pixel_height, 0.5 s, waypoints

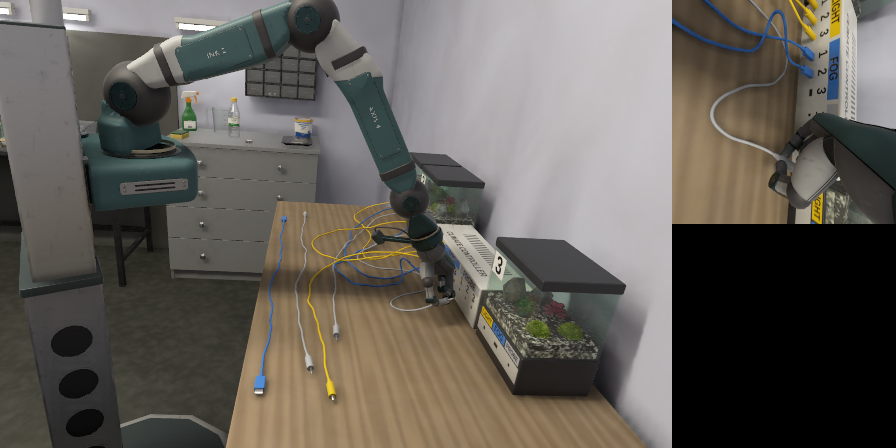R 247 457 771, 9 84 -53, 70 32 64, 0, tips 19 36 106, 19 56 107, 6 45 63. Base. Camera 491, 3 35 94, 100 -8 0

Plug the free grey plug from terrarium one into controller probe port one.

R437323013524544473500t502518490i504482486m500500499 B500500500
